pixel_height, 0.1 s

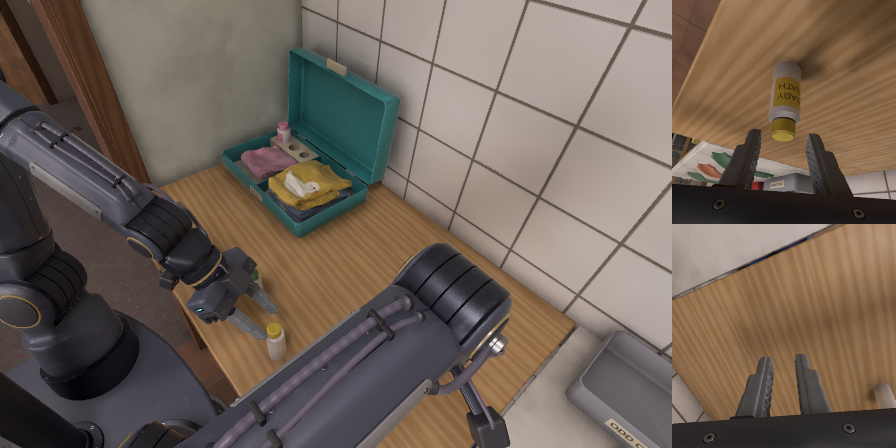R 128 459 210, 16 97 21, -90 23 -38, 20. L -101 566 336, 61 77 -18, 28 0 96, 40. Base. Camera 670, 2 71 71, 100 -3 0

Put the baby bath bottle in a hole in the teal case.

R426366211 L271324092500500500500 B500500500
